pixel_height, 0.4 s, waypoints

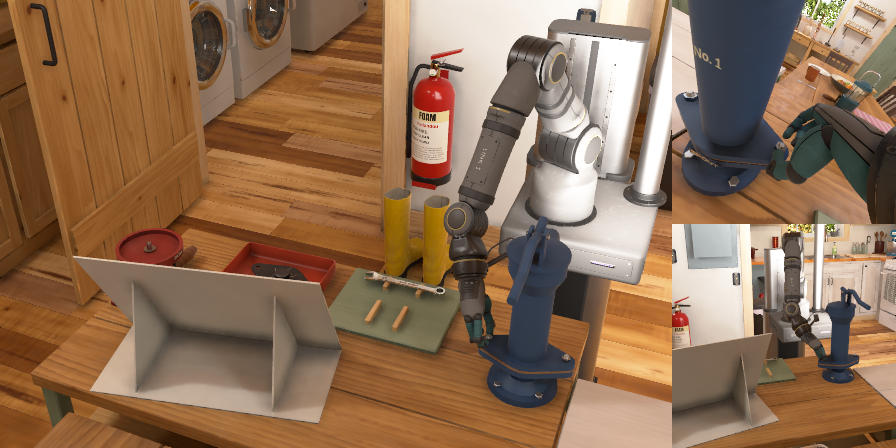R 247 957 1135, 33 92 -20, -40 -6 -91, 11, tips 14 23 90, 14 56 91, 6 36 62. Base. Camera 1035, -1 53 85, 100 2 0

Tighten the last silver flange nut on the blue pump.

R487340075491384491498t500499500i500495500m500500499 B500500500
